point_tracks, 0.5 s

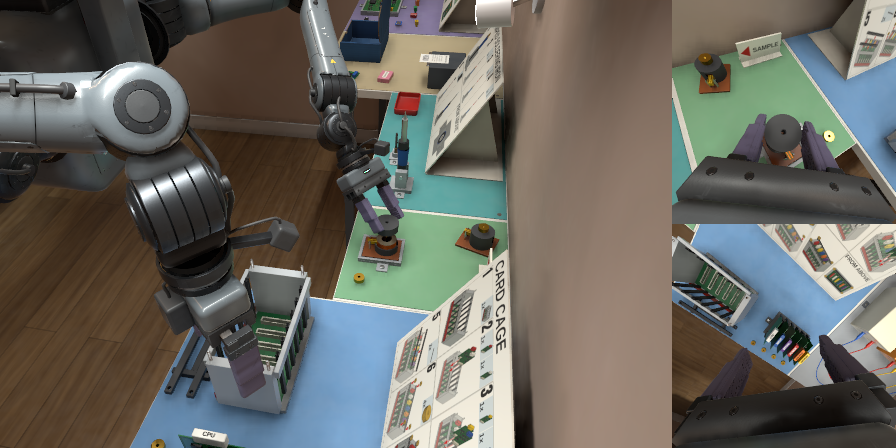R -120 139 600, 7 76 65, 60 49 -63, 94. L 105 -8 1121, 50 87 5, -75 46 -48, 49. Base. Camera 825, -3 -75 -66
0: (200.5, 273.9, 0.522)
1: (202.7, 318.7, 0.636)
2: (252.4, 384.3, 0.564)
10: (356.9, 168.3, 1.115)
11: (373.8, 226.9, 1.105)
12: (397.4, 211.6, 1.138)
base: (0.000, 0.000, 0.000)

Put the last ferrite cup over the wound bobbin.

0: (200.6, 273.8, 0.522)
1: (202.7, 318.6, 0.636)
2: (252.4, 384.2, 0.564)
10: (356.7, 169.9, 1.117)
11: (374.2, 227.9, 1.108)
12: (396.5, 213.4, 1.139)
